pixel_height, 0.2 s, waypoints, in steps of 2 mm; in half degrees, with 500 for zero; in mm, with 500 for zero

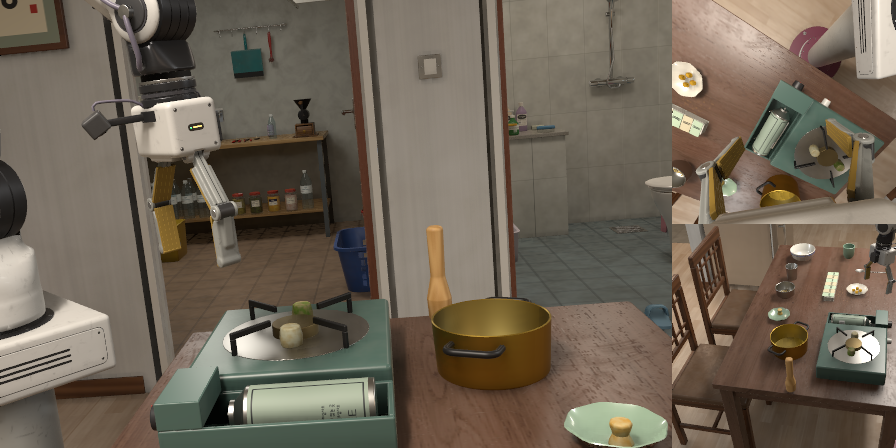R -181 184 856, 4 100 2, -63 1 78, 130. Camera 1174, -2 19 98, 100 9 0

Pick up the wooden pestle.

R237248490502501498496
